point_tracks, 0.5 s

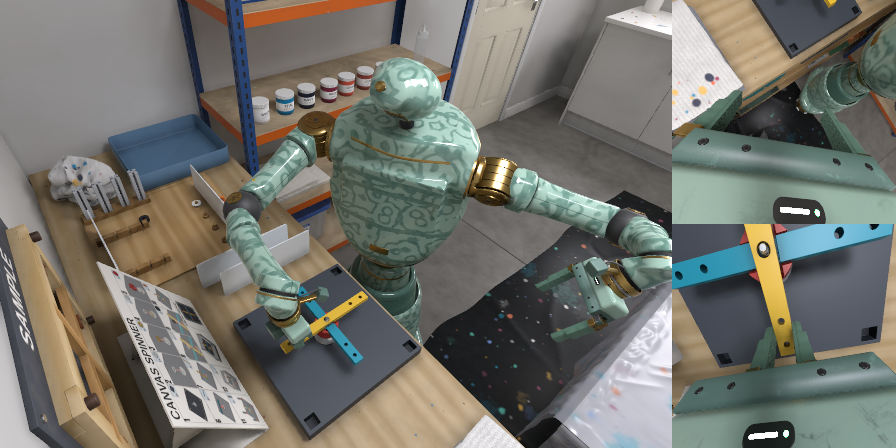R -94 266 928, 8 65 76, 62 56 -55, 23. L 434 173 810, -59 53 61, 13 -68 72, 110. Base. Camera 934, 4 -73 -68
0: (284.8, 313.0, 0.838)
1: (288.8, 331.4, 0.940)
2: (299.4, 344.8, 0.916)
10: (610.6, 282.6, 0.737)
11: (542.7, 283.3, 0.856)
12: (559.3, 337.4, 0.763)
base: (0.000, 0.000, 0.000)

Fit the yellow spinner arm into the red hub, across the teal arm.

0: (284.9, 315.4, 0.842)
1: (290.2, 334.9, 0.942)
2: (298.3, 345.1, 0.924)
